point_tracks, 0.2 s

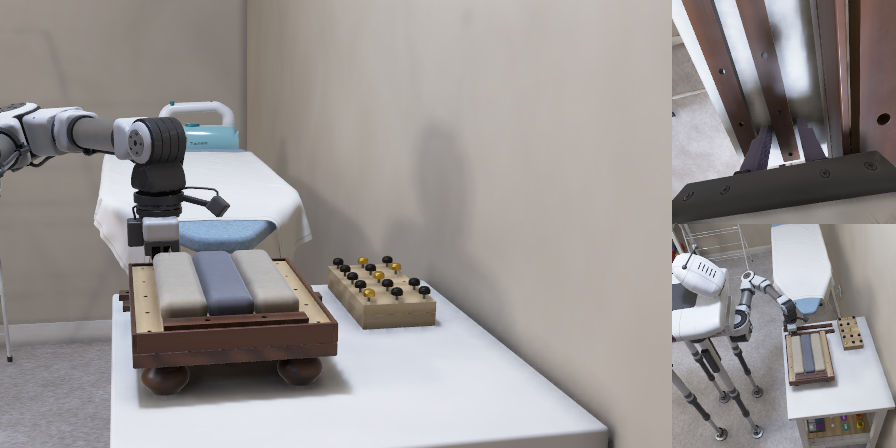R -251 103 1270, -1 98 21, 24 20 -95, 36. Base. Camera 384, 2 -98 -20
0: (158.4, 213.1, 1.246)
1: (159.7, 289.4, 1.297)
2: (161.6, 300.2, 1.244)
base: (0.000, 0.000, 0.000)

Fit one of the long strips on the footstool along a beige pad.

0: (158.3, 215.7, 1.246)
1: (159.9, 291.8, 1.298)
2: (161.8, 302.8, 1.245)
